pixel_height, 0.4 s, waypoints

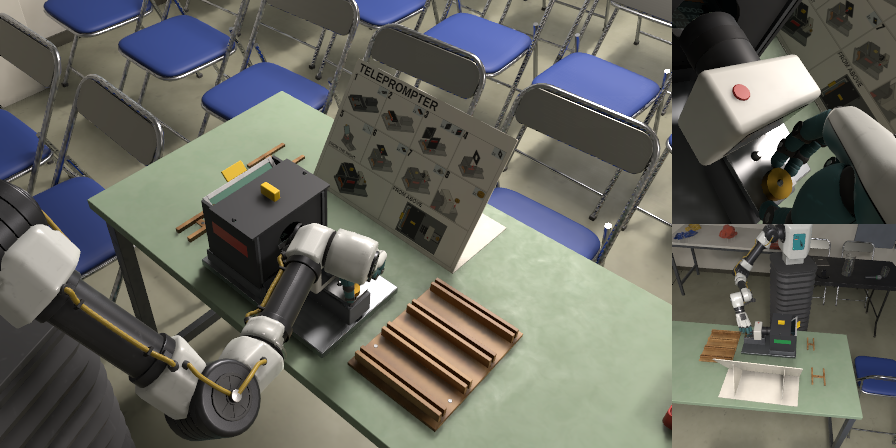R 35 975 842, 0 100 0, 19 0 98, 30, tips 15 24 124, 23 69 125, 6 69 125, -10 41 66, -21 39 60. Base. Camera 1067, 0 69 72, 100 0 0

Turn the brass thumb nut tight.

R352287093500500500491t500503500i500496500m500496500r500500500l501500498 B500500500
